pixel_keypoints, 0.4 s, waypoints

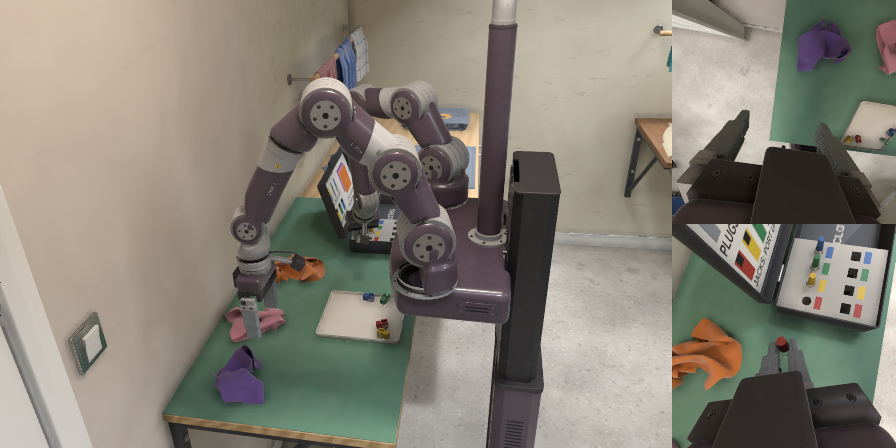R 73 31 1885, -6 47 88, 98 -14 15, 15. L -154 195 1251, 6 88 47, 24 -47 85, 94. Base. Camera 1040, -6 -88 -47

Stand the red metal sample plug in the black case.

R524490531526501537533502532 L419565500
